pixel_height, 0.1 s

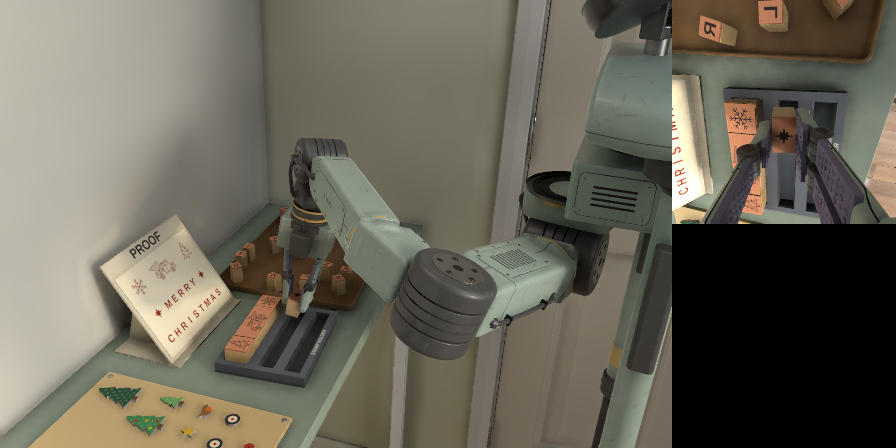R -63 570 945, -17 99 5, 95 17 -26, 21. Base. Camera 633, 0 42 91, 100 0 0

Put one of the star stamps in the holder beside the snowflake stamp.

R296295059500500500479 B500500500
